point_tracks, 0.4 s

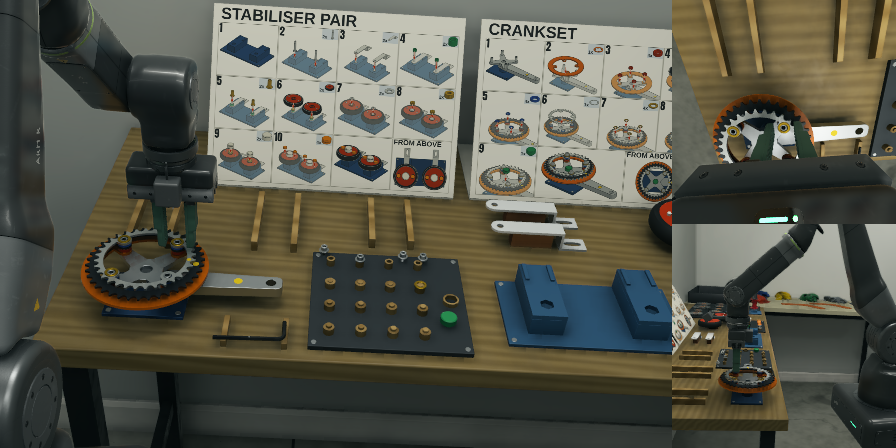R -219 17 1112, -6 82 57, 100 5 2, 27. Base. Camera 737, 5 -82 -57
0: (170.6, 160.2, 1.044)
1: (158.7, 234.4, 1.112)
2: (193.1, 236.3, 1.113)
base: (0.000, 0.000, 0.000)

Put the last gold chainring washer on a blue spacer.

0: (178.4, 150.1, 1.035)
1: (167.0, 225.6, 1.104)
2: (199.5, 227.3, 1.105)
